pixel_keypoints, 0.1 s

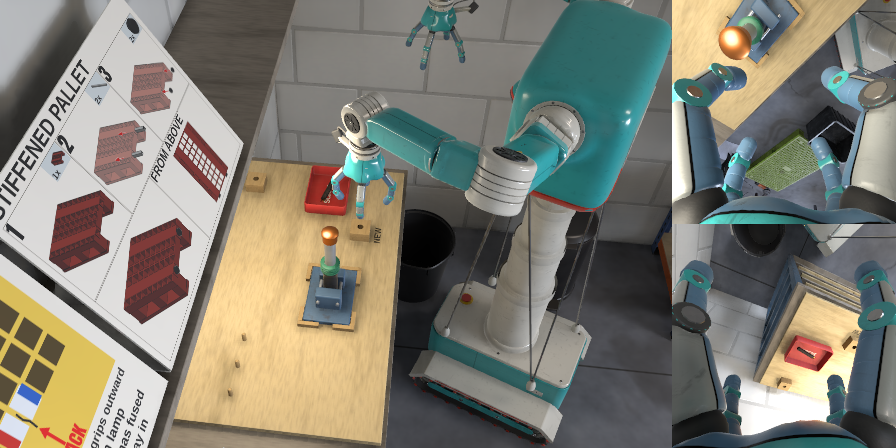R 250 -437 1771, 0 67 74, -49 65 -58, 126, tips 0 -73 123, 72 0 123, 0 72 123, -72 0 123. L 56 -55 1439, 0 67 74, 15 -73 66, 79, tips 0 46 123, 46 0 123, 0 -46 123, -46 0 123. Base. Camera 1388, 0 -67 -74

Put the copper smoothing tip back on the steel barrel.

done
